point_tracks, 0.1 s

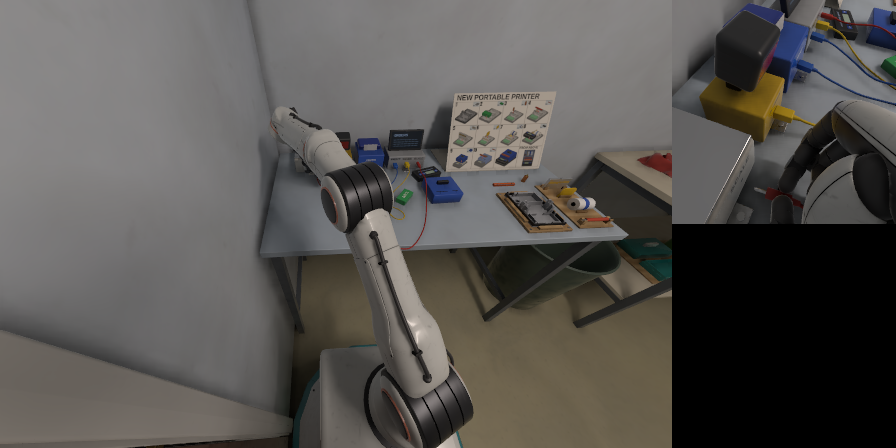R -75 -208 925, -23 33 92, 97 10 20, 0, tips 24 52 155, 26 79 157, 9 63 91, -15 60 81, -31 59 74. Base. Camera 562, 0 -68 -73
0: (321.8, 154.9, 0.814)
1: (314.4, 172.2, 0.922)
2: (319.2, 172.9, 0.927)
3: (0.024, 0.052, 0.155)
4: (0.026, 0.079, 0.157)
5: (0.009, 0.063, 0.091)
6: (-0.015, 0.060, 0.081)
7: (-0.031, 0.059, 0.074)
base: (0.000, 0.000, 0.000)

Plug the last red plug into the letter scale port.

0: (321.9, 153.6, 0.823)
1: (314.8, 171.0, 0.932)
2: (319.5, 171.7, 0.935)
3: (0.024, 0.056, 0.154)
4: (0.027, 0.074, 0.154)
5: (0.009, 0.063, 0.092)
7: (-0.030, 0.058, 0.075)
